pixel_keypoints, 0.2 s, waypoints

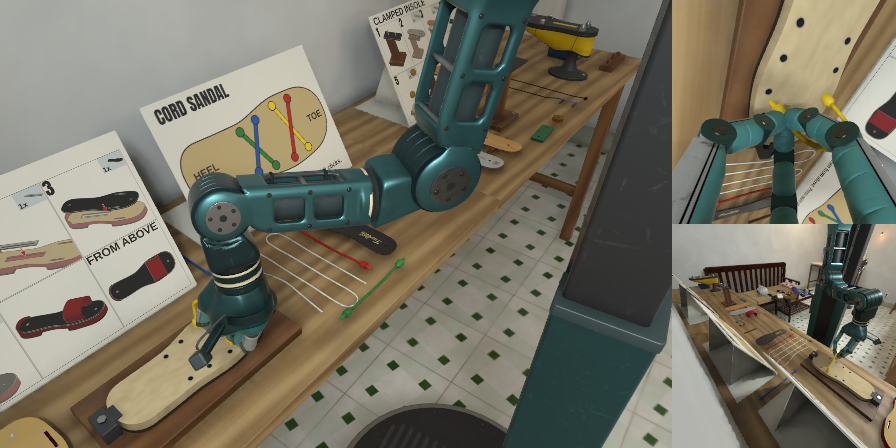R -155 151 749, -28 50 82, -56 -78 28, 0, tips 0 -7 151, 7 4 155, -8 5 155. Base. Camera 669, -1 -79 -62

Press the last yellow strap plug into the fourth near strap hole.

R427607515408655514401639510t500503499i489494494m512493493 B500500500
